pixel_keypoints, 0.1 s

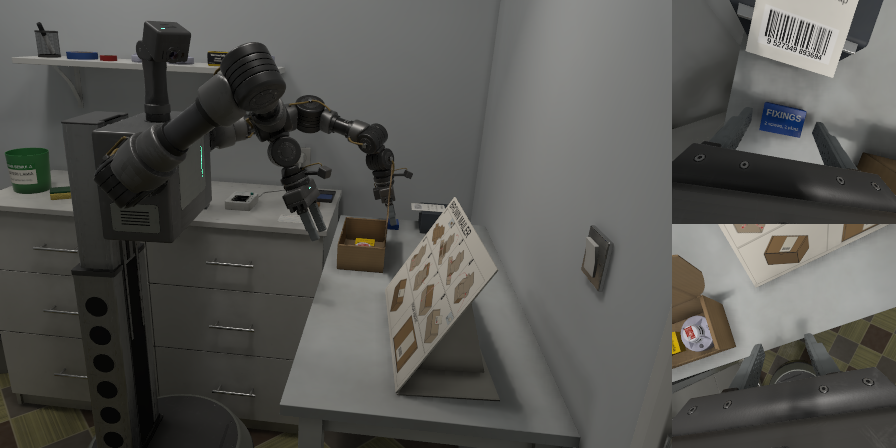R -45 17 1295, 38 90 22, -23 32 -92, 56. L 196 -24 1825, 24 92 32, -6 34 -94, 85. Base. Camera 628, 4 -94 -34

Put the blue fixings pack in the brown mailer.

R462442500 L548446503556502502555486502 B500500500
